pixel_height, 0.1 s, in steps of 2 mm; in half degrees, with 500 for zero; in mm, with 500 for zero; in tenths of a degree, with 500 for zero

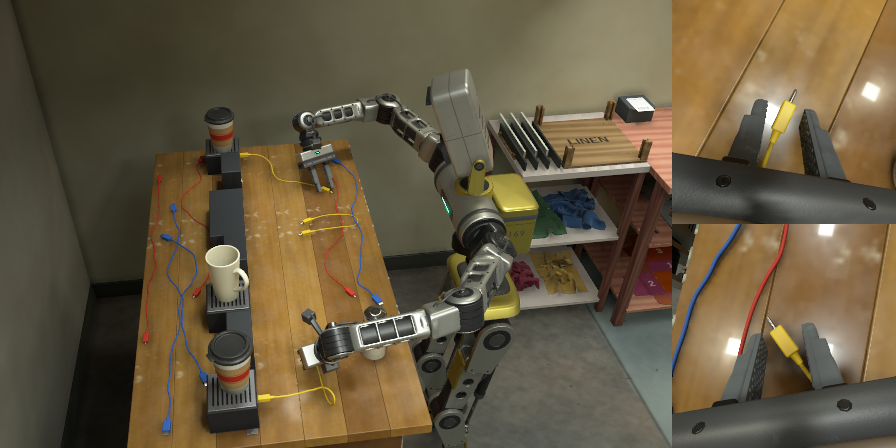R -34 1294 1852, 30 82 -49, -86 1 -51, 33. L -45 1295 1150, -23 82 52, 92 0 40, 30. Base. Camera 2411, 0 61 79, 100 0 0

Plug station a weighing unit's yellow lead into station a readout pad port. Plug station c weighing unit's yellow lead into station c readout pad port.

R324186558 L315357558500500500500
